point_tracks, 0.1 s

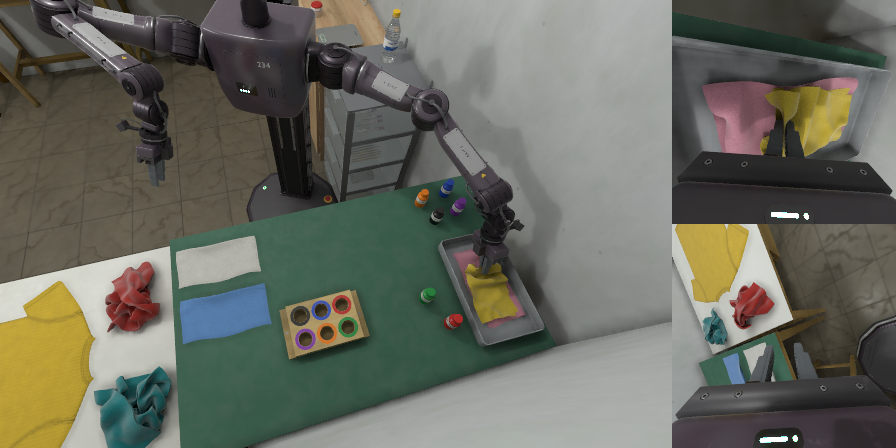R -536 -135 993, -21 81 54, 3 -55 84, 28. L 464 141 1036, 8 80 59, 23 56 -80, 4. Base. Camera 996, 3 -46 -89
0: (153.2, 140.4, 0.928)
1: (152.9, 181.8, 0.973)
2: (160.7, 174.8, 1.014)
10: (490.4, 238.4, 0.965)
11: (485.0, 270.6, 1.026)
12: (480.7, 265.6, 1.045)
base: (0.000, 0.000, 0.000)

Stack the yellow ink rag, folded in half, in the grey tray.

0: (153.2, 140.5, 0.928)
1: (153.0, 181.9, 0.973)
2: (160.7, 174.9, 1.014)
10: (490.8, 238.6, 0.965)
11: (486.3, 271.9, 1.022)
12: (480.0, 264.7, 1.049)
